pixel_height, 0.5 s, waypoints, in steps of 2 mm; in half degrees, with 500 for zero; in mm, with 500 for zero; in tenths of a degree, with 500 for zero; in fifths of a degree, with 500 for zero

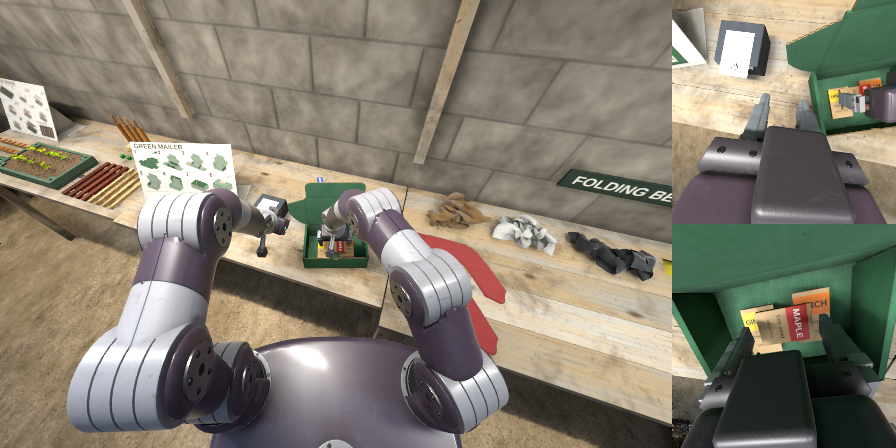R -3 772 523, 0 97 25, 100 0 1, 94. L -191 635 510, 3 78 62, 94 20 -29, 40. Base. Head 0 51. Camera 1652, 0 78 62, 100 0 0

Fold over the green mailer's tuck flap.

R335228487511467497468 L278211514528550466500 B500500500 E499500
